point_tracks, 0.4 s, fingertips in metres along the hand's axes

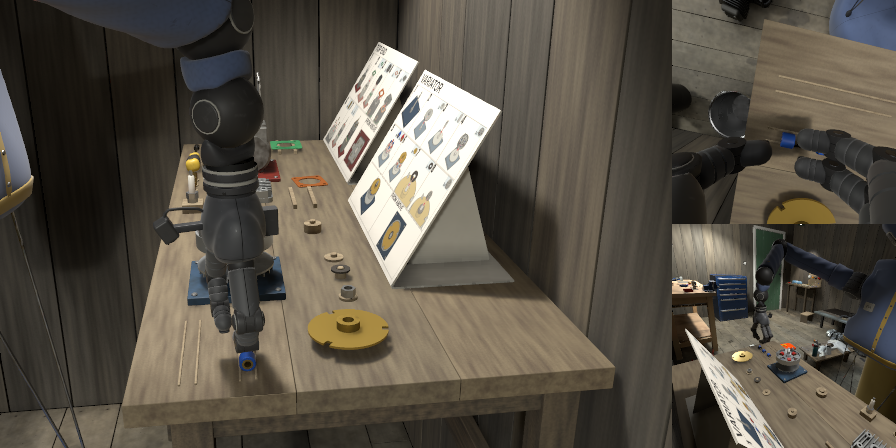R -112 130 843, 1 94 34, -29 -32 90, 22, tips 0 -23 159, 15 22 160, -15 22 160. Base. Camera 456, 0 -94 -34
0: (233.3, 238.0, 0.802)
1: (242.0, 342.4, 0.824)
2: (235.7, 325.6, 0.862)
3 thumb: (0.000, -0.023, 0.159)
4 index: (0.015, 0.022, 0.160)
5 middle: (-0.015, 0.022, 0.160)
base: (0.000, 0.000, 0.000)

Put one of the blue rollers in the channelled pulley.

0: (232.9, 243.1, 0.804)
1: (242.2, 347.1, 0.825)
2: (236.1, 330.4, 0.863)
4 index: (0.015, 0.021, 0.160)
